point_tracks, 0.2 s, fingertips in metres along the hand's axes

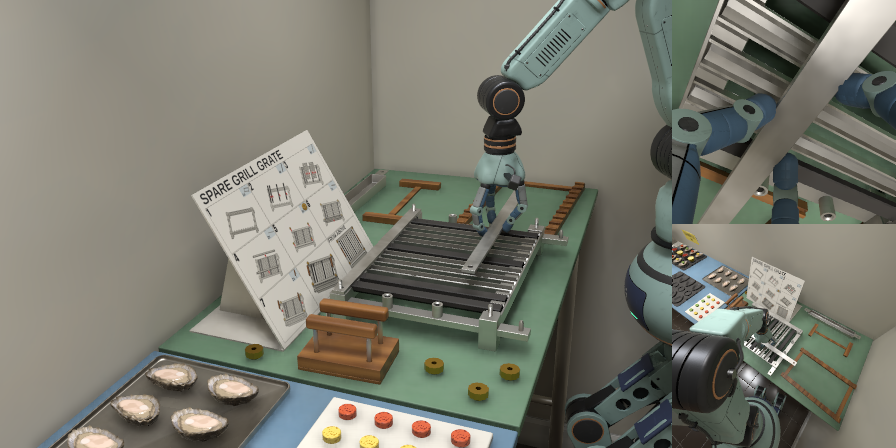R 321 0 1458, 7 93 37, -91 -9 40, 47, tips 0 -14 147, 36 21 146, -33 20 147. Base. Camera 664, -4 -93 -38
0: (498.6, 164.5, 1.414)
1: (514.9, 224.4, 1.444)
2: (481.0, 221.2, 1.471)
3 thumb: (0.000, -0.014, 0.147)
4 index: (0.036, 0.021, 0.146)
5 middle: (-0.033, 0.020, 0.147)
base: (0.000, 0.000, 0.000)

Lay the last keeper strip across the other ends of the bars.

0: (514.4, 171.5, 1.368)
1: (527.4, 232.9, 1.400)
2: (500.0, 230.5, 1.422)
3 thumb: (0.000, 0.000, 0.140)
4 index: (0.036, 0.012, 0.145)
5 middle: (-0.030, 0.010, 0.145)
